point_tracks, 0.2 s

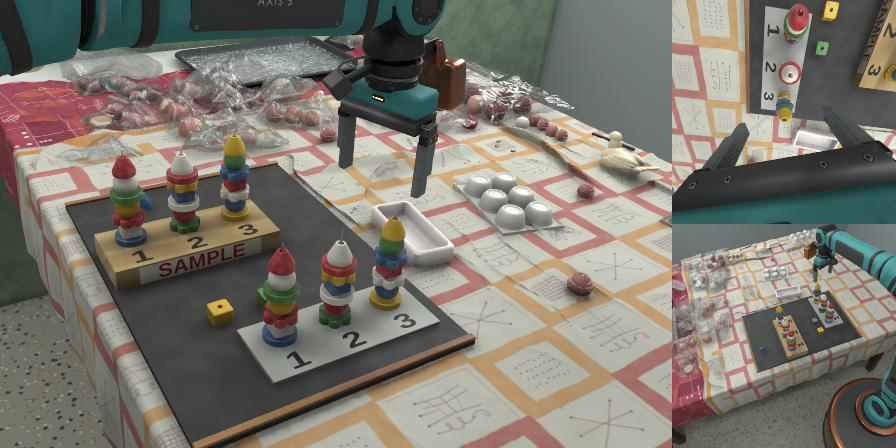R 58 -67 877, -6 85 52, -78 -36 50, 104. Camera 636, 7 -85 -52
0: (389.9, 81.6, 0.814)
1: (420.8, 187.1, 0.846)
2: (342.4, 156.0, 0.908)

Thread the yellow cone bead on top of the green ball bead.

0: (375.5, 51.9, 0.779)
1: (410.2, 164.1, 0.808)
2: (325.4, 131.8, 0.873)
